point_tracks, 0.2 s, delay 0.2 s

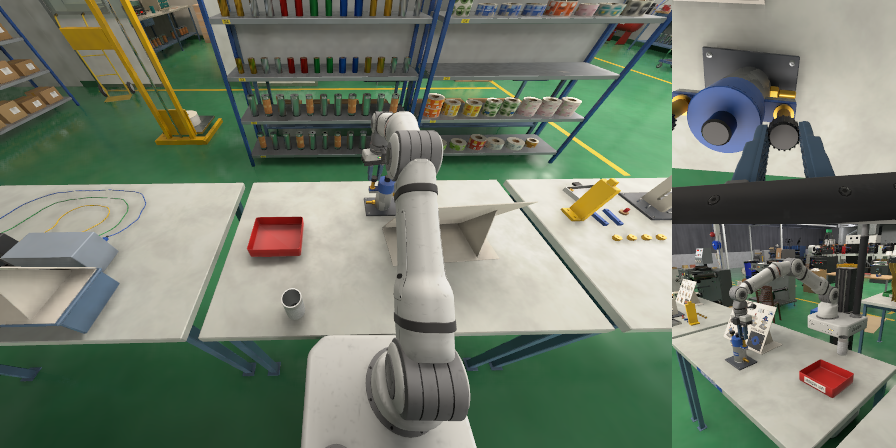R 158 -195 930, 0 66 75, -98 15 -14, 27. Base. Head 0 49. Camera 1604, 0 -66 -75
0: (377.3, 149.7, 0.840)
1: (378.5, 175.3, 0.933)
2: (367.7, 176.6, 0.926)
base: (0.000, 0.000, 0.000)
head: (-0.002, 0.848)

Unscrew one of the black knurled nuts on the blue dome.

0: (377.8, 149.9, 0.839)
1: (374.3, 174.8, 0.935)
2: (372.6, 177.4, 0.923)
base: (0.000, 0.000, -0.001)
